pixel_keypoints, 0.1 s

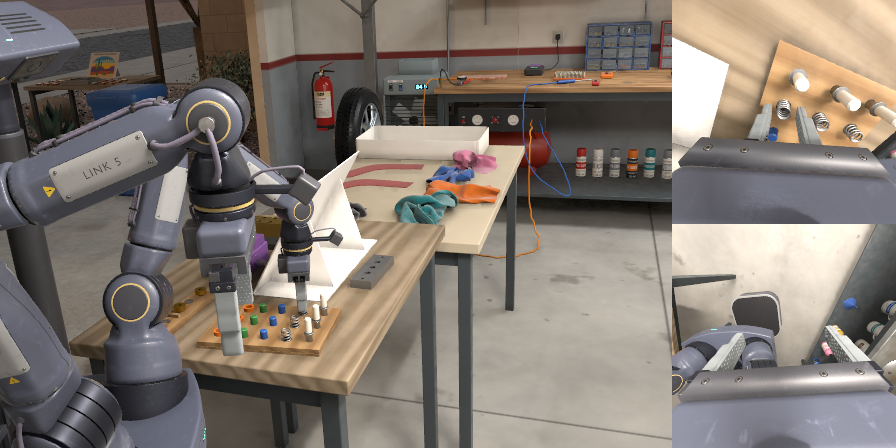R -108 102 778, 6 94 33, 3 33 -94, 110. L -75 174 1582, 7 94 33, 3 32 -95, 33. Base. Camera 723, -6 -94 -33

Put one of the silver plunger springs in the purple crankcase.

R390483500 L461543501465625501466610501
